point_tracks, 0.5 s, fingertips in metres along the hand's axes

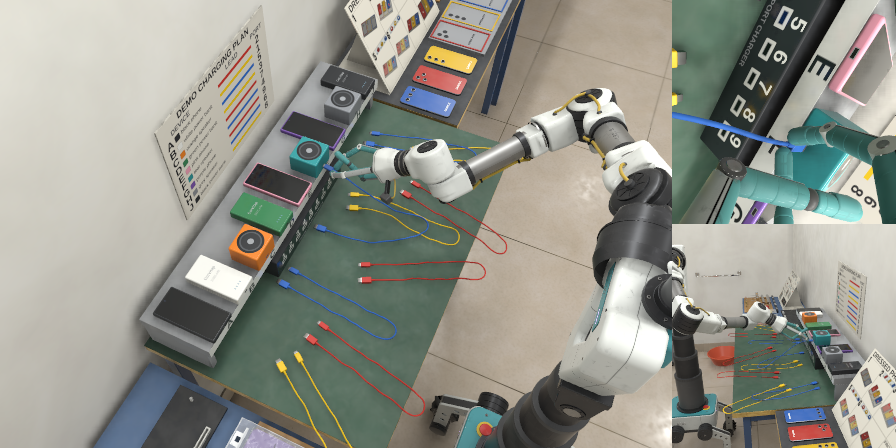R 3 -134 1604, -73 2 69, -52 -66 -54, 35, tips 0 53 154, 12 4 199, -6 3 198. Base. Camera 1385, -1 -55 -83
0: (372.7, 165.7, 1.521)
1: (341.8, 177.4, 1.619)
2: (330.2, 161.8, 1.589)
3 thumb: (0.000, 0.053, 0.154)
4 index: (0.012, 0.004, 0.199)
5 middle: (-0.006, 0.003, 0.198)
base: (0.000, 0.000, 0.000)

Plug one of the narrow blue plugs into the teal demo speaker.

0: (370.4, 162.8, 1.521)
1: (337.9, 172.6, 1.614)
2: (329.5, 161.5, 1.592)
4 index: (0.005, 0.002, 0.196)
5 middle: (0.003, 0.004, 0.195)
